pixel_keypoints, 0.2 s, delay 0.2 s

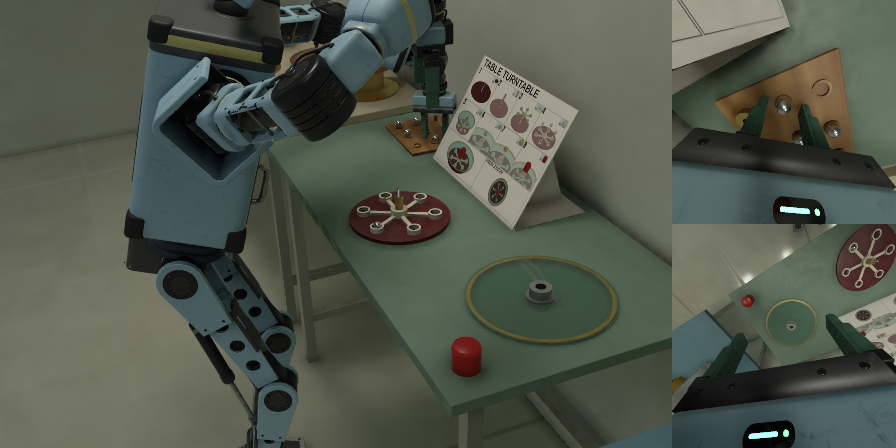R 154 -233 1399, 7 86 50, -8 -50 86, 110. L 275 -247 2261, 8 87 49, -94 -10 32, 43. Base. Camera 976, -7 -86 -50

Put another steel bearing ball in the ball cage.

R587193500 L597306501593367498602367504 B500500500
